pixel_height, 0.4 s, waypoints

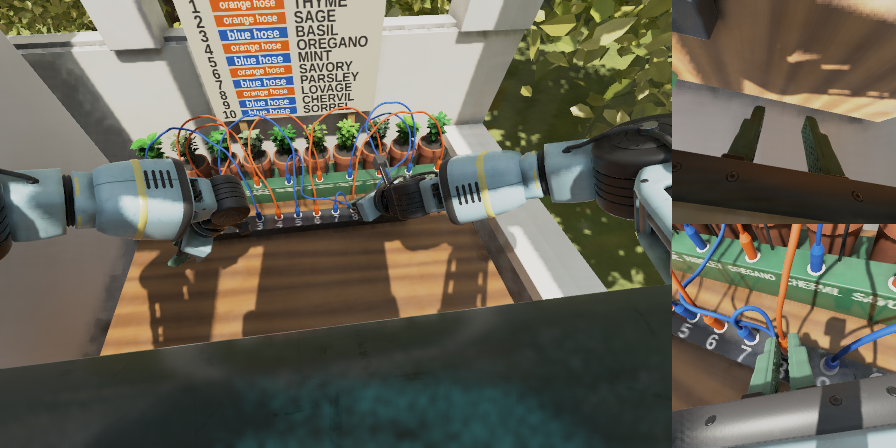R 53 555 486, -45 70 55, 78 1 63, 10. L -344 530 322, -71 70 -10, 13 0 -99, 40. Base. Camera 620, 0 80 60, 100 0 0

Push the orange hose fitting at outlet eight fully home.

R355200070499500499499 L177250090 B500500500
